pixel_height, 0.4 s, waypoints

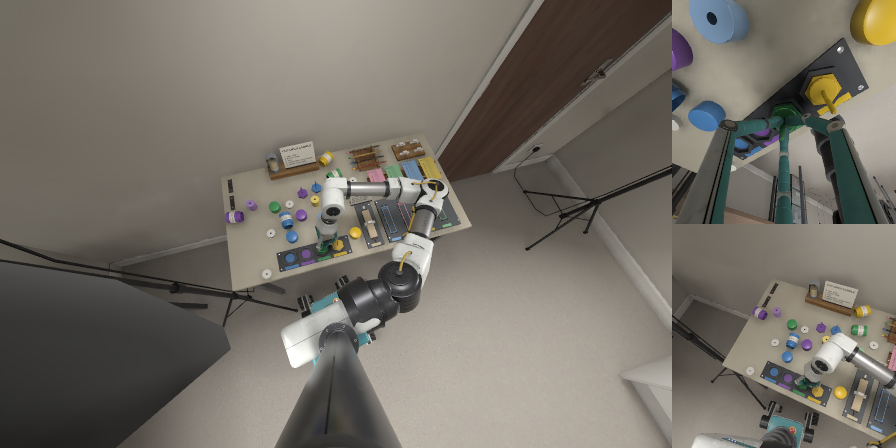R -65 962 268, -18 95 -24, 57 -10 -82, 3, tips 0 -8 199, 7 4 199, -8 4 199. Camera 1014, 0 93 36, 100 0 0

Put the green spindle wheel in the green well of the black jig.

R321244050512500498497t500504498i492496497m508495497
